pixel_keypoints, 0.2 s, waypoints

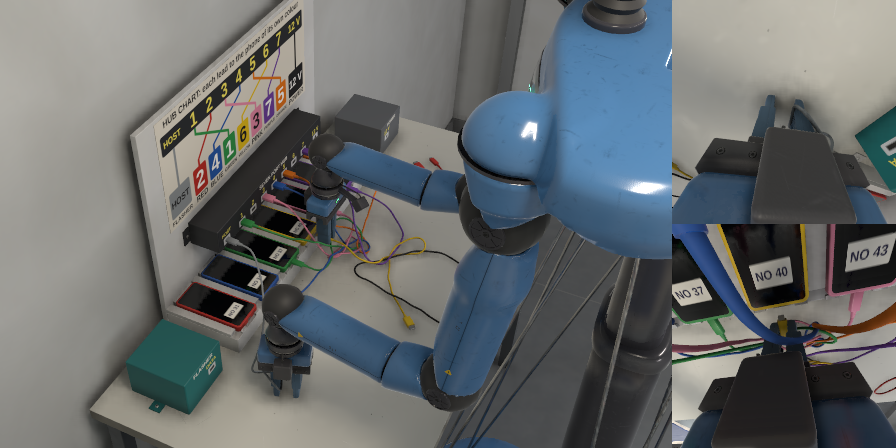R -21 23 1887, -1 75 66, 44 -59 68, 11. L -92 308 1631, -1 75 66, -99 -8 7, 26. Base. Camera 2106, 1 -75 -66

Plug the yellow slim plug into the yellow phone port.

R491454502488521504493513500 L449679500 B500500500
